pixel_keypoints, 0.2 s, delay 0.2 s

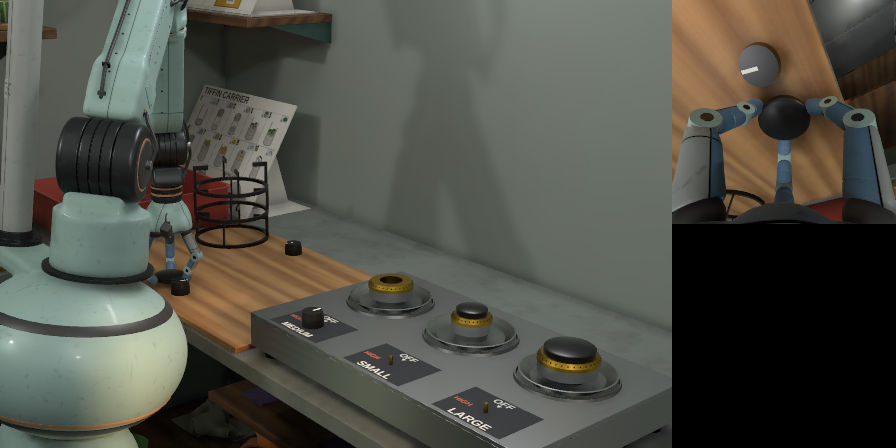R -321 97 1917, -1 96 28, -92 -12 36, 53, tips 0 -35 146, 30 18 146, -30 18 146. Base. Camera 673, 1 -96 -29

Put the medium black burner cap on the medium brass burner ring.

R343461487359555488332549486t500522492i472484488m527484487
